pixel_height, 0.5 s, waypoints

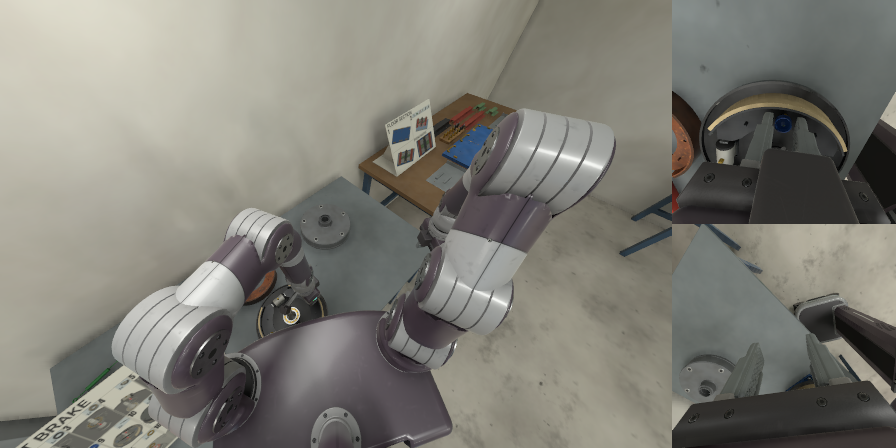R 269 597 326, 0 100 0, 17 0 -99, 54. L -96 806 262, 3 100 4, 69 1 -72, 28. Base. Camera 908, 0 81 59, 100 0 0

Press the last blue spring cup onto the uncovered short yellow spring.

R425253311 L304284232500500500500 B500500500
